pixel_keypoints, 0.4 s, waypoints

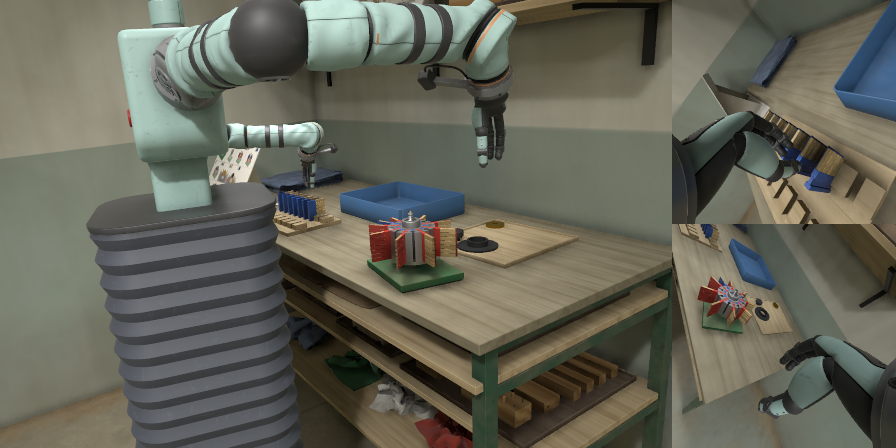R 239 -106 815, 8 96 27, 47 -28 84, 52, tips 13 7 105, 17 72 105, 4 72 105. L -85 -132 1756, 9 96 26, 30 23 -92, 16, tips 13 -25 105, 18 -54 105, 3 -54 106. Base. Camera 1286, -8 -96 -27

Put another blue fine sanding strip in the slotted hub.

R650279500645403498655391503t500500500i500500500 L459393568466443567459441567t500500500i500500500m500500500 B500500500
